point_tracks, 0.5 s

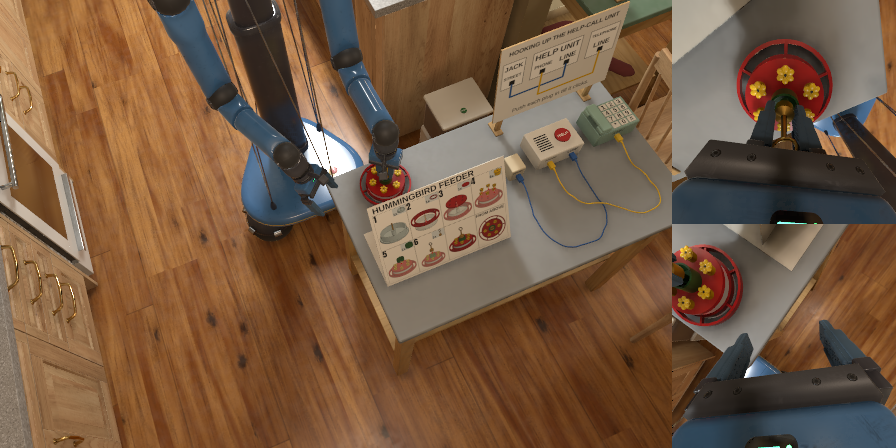R -31 -79 1787, 49 52 69, -39 85 -36, 94. L 158 -166 1829, 8 41 91, -95 -25 19, 27. Base. Camera 1690, -7 -42 -91
0: (304.7, 175.5, 1.704)
1: (332.3, 182.7, 1.807)
2: (317.7, 213.1, 1.767)
10: (384.6, 151.3, 1.720)
11: (377.6, 169.4, 1.833)
12: (391.7, 172.7, 1.824)
base: (0.000, 0.000, 0.000)

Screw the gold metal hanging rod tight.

10: (385.0, 151.8, 1.723)
11: (383.8, 168.8, 1.836)
12: (385.8, 174.1, 1.828)
